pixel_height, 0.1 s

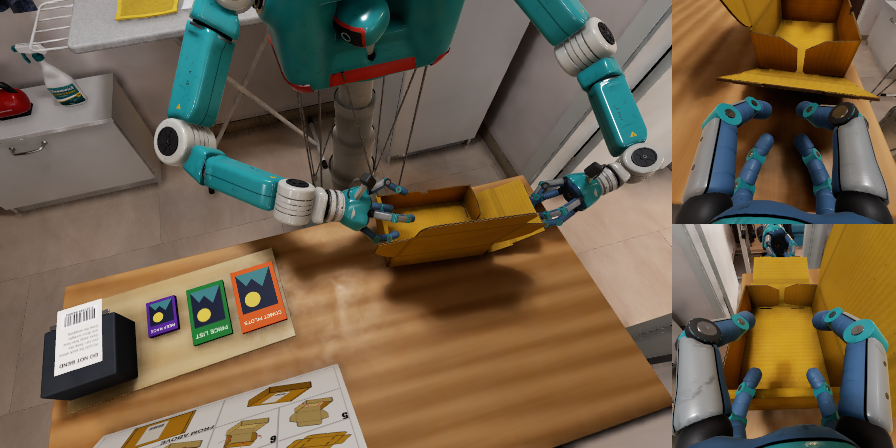R 119 606 364, 93 35 10, -17 66 -74, 72, tips 0 -43 123, 42 0 123, 0 43 123, -43 0 123. L 436 669 404, -87 41 -29, -50 -64 58, 35, tips 0 24 124, 24 0 123, 0 -24 123, -24 0 123. Base. Camera 708, -1 87 49, 100 1 0

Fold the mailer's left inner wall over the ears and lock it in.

R397213094500500500503t500500500i500500500m500504500r489500499 L531210047500501501521t500513500i513500500m500486500r487500500 B500500500
